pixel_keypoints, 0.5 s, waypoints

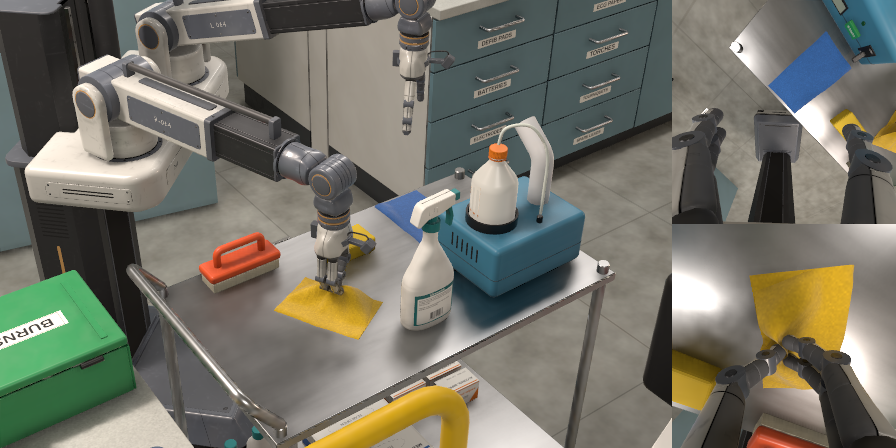R 0 114 1816, 2 80 59, -45 54 -71, 0, tips 0 -7 147, 12 6 148, -12 6 148. L 158 -239 2001, 1 82 57, -18 56 -81, 126, tips 0 75 145, 12 -74 147, -12 -74 147. Camera 2020, -1 -82 -57

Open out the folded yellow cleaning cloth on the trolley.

R480511459487581463482591463t500507497i500494497m500494497 L576251500569354500578306500
